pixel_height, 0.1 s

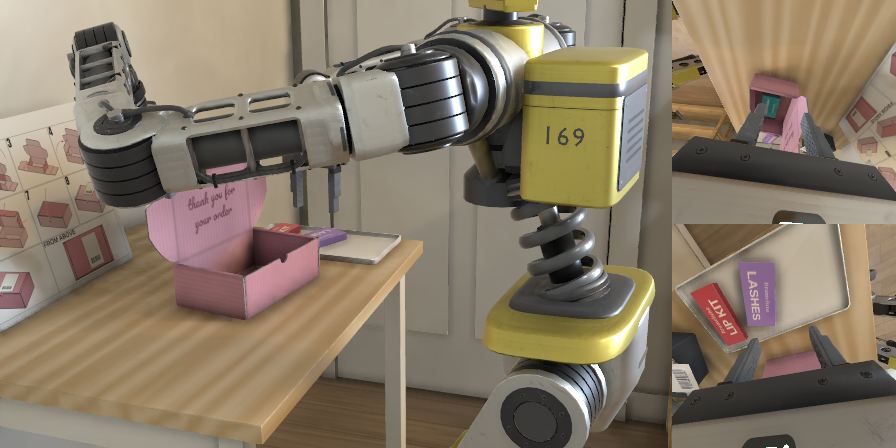R -49 410 1498, -1 100 0, 84 1 -54, 67. L -267 288 1169, 17 94 30, -87 0 50, 50. Base. Camera 510, -1 29 96, 100 3 0

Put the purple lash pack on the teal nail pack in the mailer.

R316201089500519499500 L152185222 B500500500
